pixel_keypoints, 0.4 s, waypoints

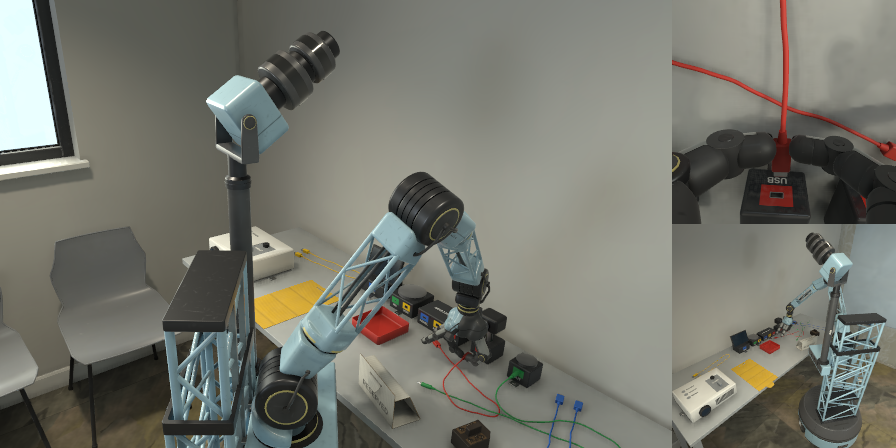R 381 397 1571, 5 88 47, -67 -31 67, 9, tips 0 -18 157, 30 125 157, 0 14 159, -30 126 156. Base. Camera 1794, 2 -93 -38

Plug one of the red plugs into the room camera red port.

R634648511633698512628693508t500518489i500502498m500471480r500500500
